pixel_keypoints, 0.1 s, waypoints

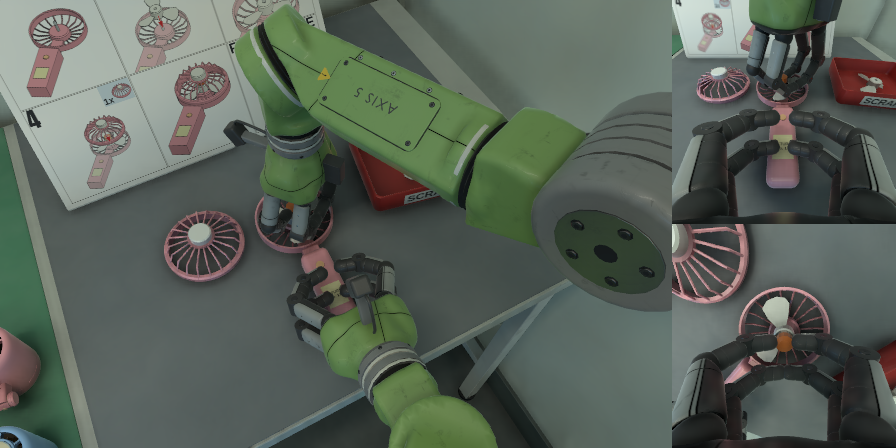R -40 -9 690, 1 54 84, 41 -77 48, 12, tips 19 -13 130, 18 15 130, -18 5 129, -18 -5 129. L -6 62 623, -35 -46 81, 92 -34 20, 8, tips 18 12 131, 18 -12 131, -18 -12 130, -18 12 130. Base. Camera 604, -1 -53 -85

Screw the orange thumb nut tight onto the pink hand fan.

R456404495457499502470488489t500514491i500476485m500480485r500521485 L533686516502582513483593515t500500500i500500500m500503500r500507505 B500500500
